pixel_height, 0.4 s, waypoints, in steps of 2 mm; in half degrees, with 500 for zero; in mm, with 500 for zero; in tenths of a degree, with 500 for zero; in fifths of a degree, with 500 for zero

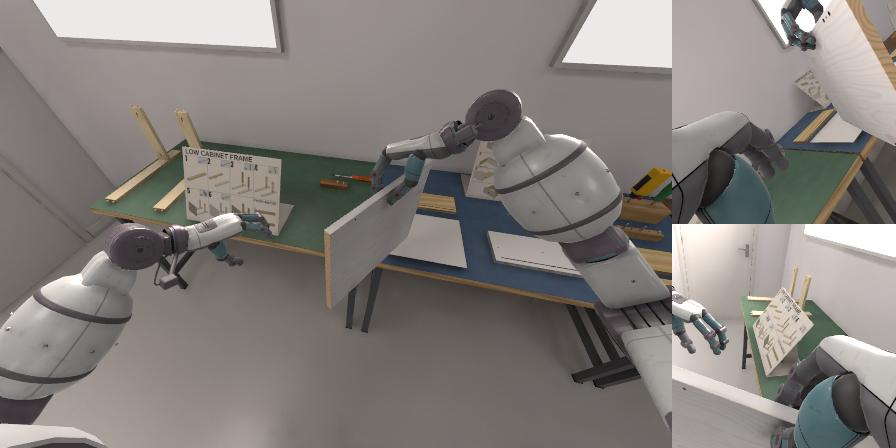R 124 368 453, -27 93 -23, -71 -3 71, 12, tips 21 45 153, 34 78 154, 9 77 154. L -231 516 414, 31 91 29, -67 42 -61, 85, tips 21 -5 153, 34 -111 155, 9 -111 154. Base. Head 2 46. Camera 1537, 0 72 70, 100 0 0

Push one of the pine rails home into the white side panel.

R387193586500500500488t505526489i498487496m499486494 L250245511500500500501t500500500i500500500m500500500 B497527492
